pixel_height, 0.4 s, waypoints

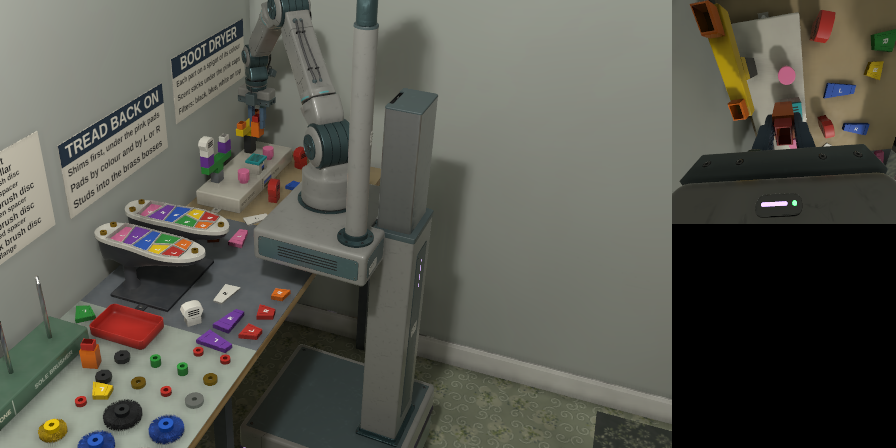R -223 980 2206, 0 100 -1, 92 0 -40, 26. Base. Camera 1174, 2 52 85, 100 -3 0

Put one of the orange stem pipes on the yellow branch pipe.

R260090251500493501474 B500500500
